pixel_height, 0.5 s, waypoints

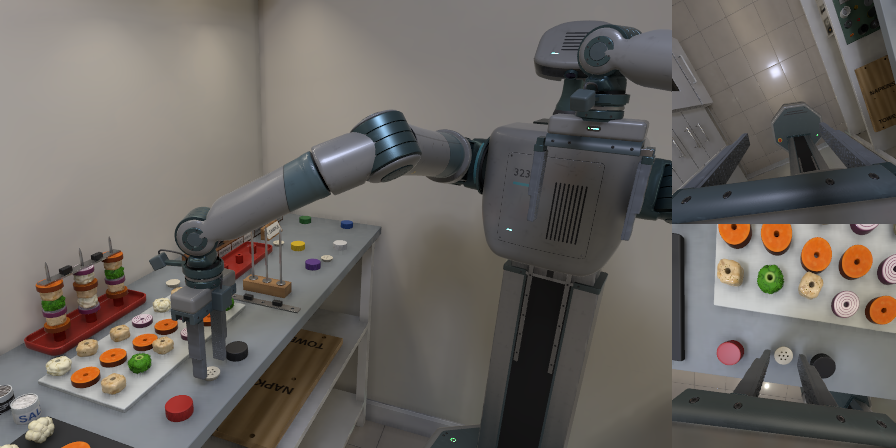R -223 531 738, 0 100 0, 35 0 94, 50. L 397 234 717, 0 100 0, -80 0 60, 128. Base. Camera 563, 1 32 95, 100 -2 0

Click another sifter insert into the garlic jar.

R209368018 L576221329
